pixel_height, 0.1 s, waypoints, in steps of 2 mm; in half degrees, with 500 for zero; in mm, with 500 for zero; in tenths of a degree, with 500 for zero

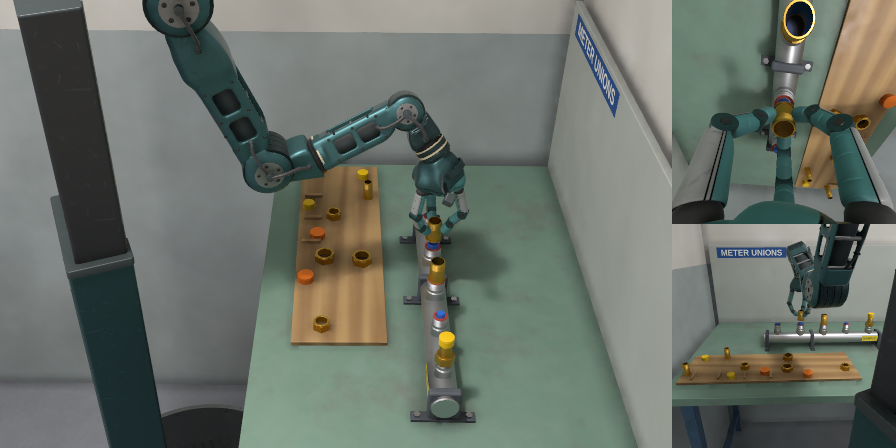R 188 986 1324, 0 100 0, -91 0 41, 22, tips 0 -19 152, 17 10 152, -17 10 152. Base. Camera 1960, 0 60 80, 100 0 0

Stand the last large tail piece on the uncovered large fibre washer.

R434224486500501500486t500510496i488491494m511493495 B501500500
